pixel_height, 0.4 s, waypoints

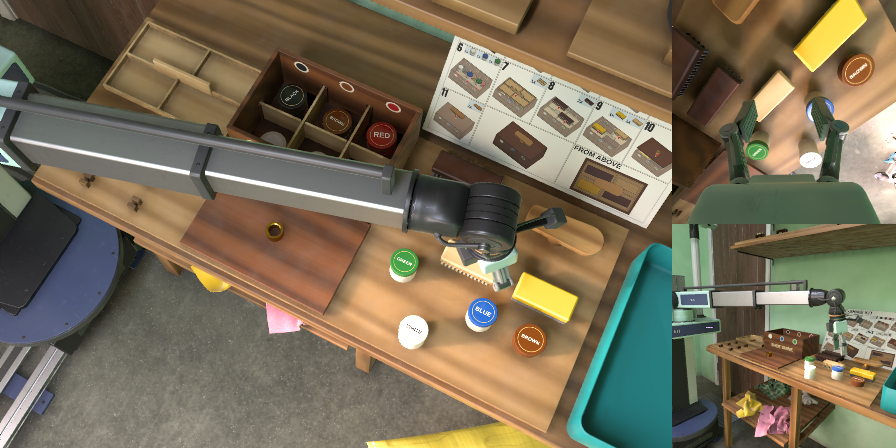R 213 1124 368, 18 98 6, 32 0 -95, 66. Base. Camera 1236, -2 93 36, 100 2 0

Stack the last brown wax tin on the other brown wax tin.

R537330081500503497500
